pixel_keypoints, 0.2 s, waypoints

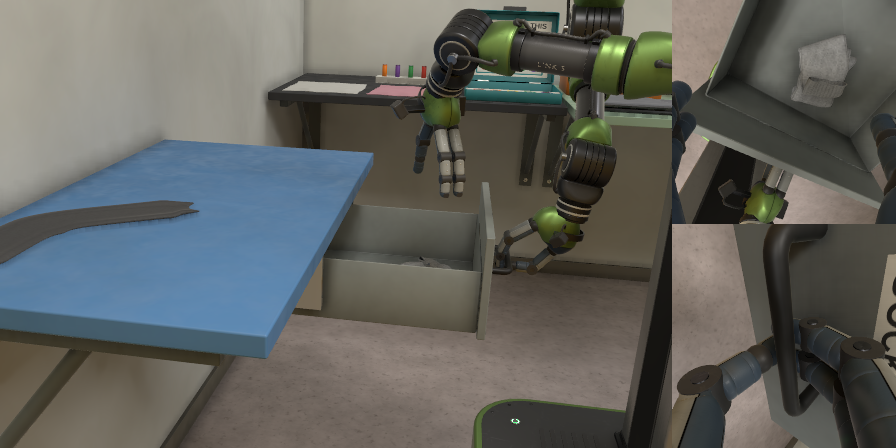R 306 72 1278, -77 55 32, -61 -78 -14, 0, tips 0 -2 142, 12 0 144, -12 -1 145. L 164 -81 1159, -3 94 33, -26 -32 91, 126, tips 0 72 146, 12 -71 147, -12 -71 147. Base. Camera 1127, 3 -95 -32

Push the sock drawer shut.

R720503499668564500661547499t500525483i500482488m500479487 L599322457578417460612452455t500500500i500500500m500500500
